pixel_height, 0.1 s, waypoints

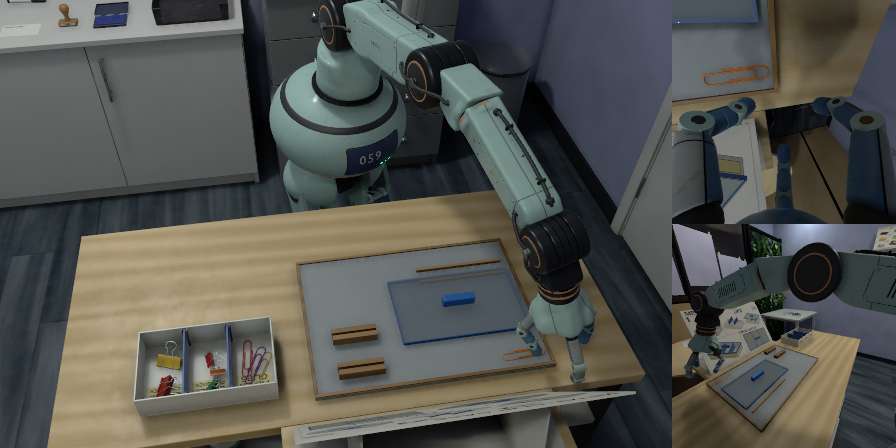R 371 917 596, 26 96 -11, 88 -29 -37, 74, tips 0 -45 147, 39 22 146, -39 22 146. Base. Camera 982, 0 72 70, 100 1 0

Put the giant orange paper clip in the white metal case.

R558355050500500500499t500501500i500500500m500500500 B500500500
